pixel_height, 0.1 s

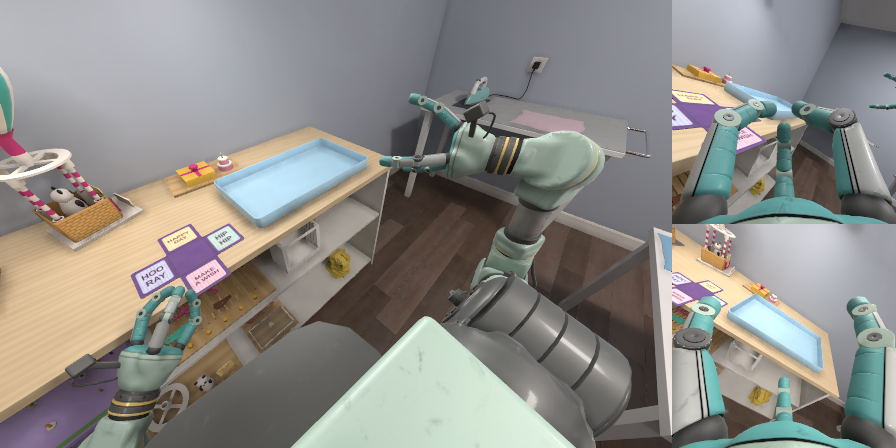R 137 194 434, -82 12 55, 55 -2 83, 142, tips 0 -82 147, 71 41 147, -71 41 147. L -305 400 219, 12 -35 93, 50 -79 -36, 22, tips 0 19 147, 16 -9 146, -17 -9 146. Base. Head -38 44. Camera 493, 0 69 72, 100 0 0

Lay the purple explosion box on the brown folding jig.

R403143299 L179298078493497478501t500500499i500500500m500500500 B500500500
